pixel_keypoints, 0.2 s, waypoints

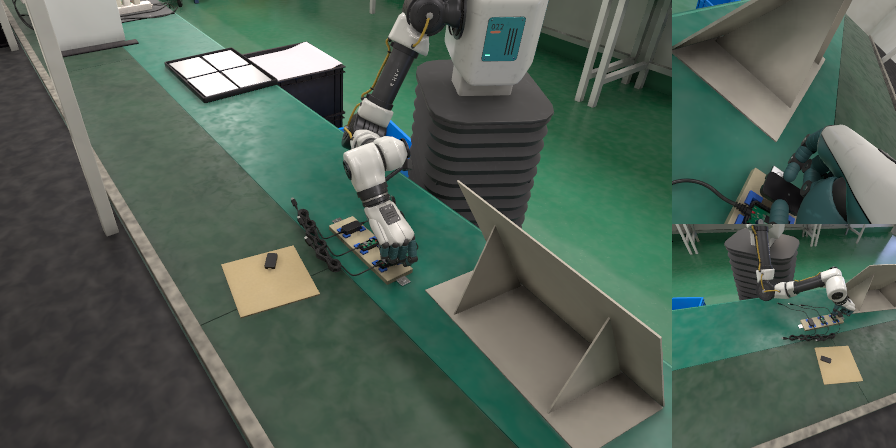R 130 79 1162, 3 81 59, 56 48 -68, 10, tips 18 29 107, 18 63 108, 7 44 65, -10 41 58, -22 41 52. Base. Camera 810, -1 -79 -61

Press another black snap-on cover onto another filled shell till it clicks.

R552486516548548512554555519t500503498i500496498m500499501r500500500l500500500 B500500500
